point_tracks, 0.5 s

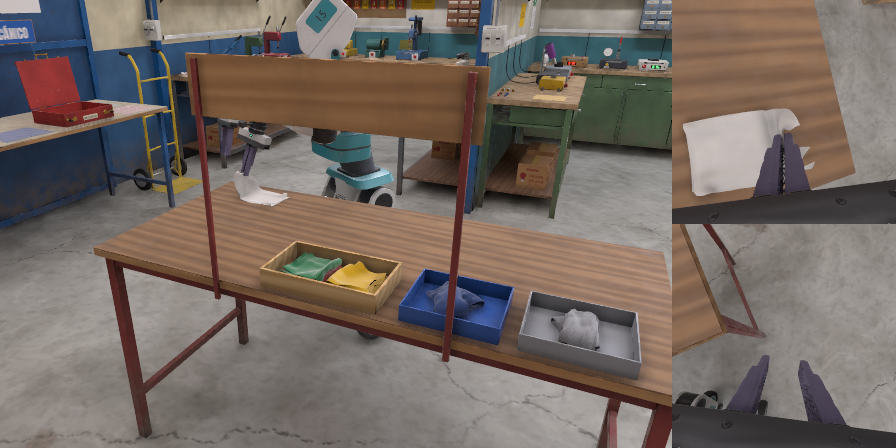R -501 -327 2391, -14 96 23, -55 -27 79, 44. L -360 -205 2089, -31 90 30, -84 -41 36, 3. Base. Camera 1523, 0 -92 -39
0: (227.0, 124.2, 2.363)
1: (227.2, 152.0, 2.365)
2: (221.8, 149.7, 2.416)
10: (251.9, 142.5, 2.053)
11: (241.7, 170.2, 2.093)
12: (246.3, 172.4, 2.085)
base: (0.000, 0.000, 0.000)

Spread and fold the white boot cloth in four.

0: (226.9, 124.2, 2.362)
1: (227.1, 152.0, 2.365)
2: (221.8, 149.7, 2.416)
10: (263.7, 143.8, 2.028)
11: (250.0, 169.6, 2.073)
12: (253.9, 172.2, 2.067)
